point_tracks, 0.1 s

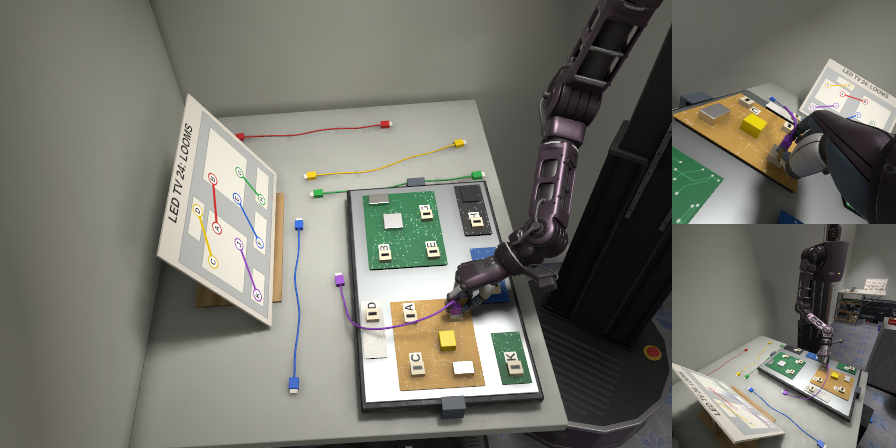R 239 160 1101, -20 80 57, -97 -9 -20, 0, tips 16 44 98, 11 66 104, 5 38 53, -9 36 47, -18 35 43. Base. Camera 1040, -6 -62 -78
0: (484.3, 259.6, 1.033)
1: (467.5, 308.8, 1.103)
2: (457.5, 308.1, 1.099)
3: (0.016, 0.044, 0.098)
4: (0.011, 0.066, 0.104)
5: (0.005, 0.038, 0.053)
6: (-0.009, 0.036, 0.047)
7: (-0.018, 0.035, 0.043)
base: (0.000, 0.000, 0.000)

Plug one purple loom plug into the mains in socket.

0: (484.4, 261.3, 1.039)
1: (466.8, 310.1, 1.109)
2: (457.0, 309.5, 1.105)
3: (0.018, 0.069, 0.079)
4: (0.024, 0.010, 0.071)
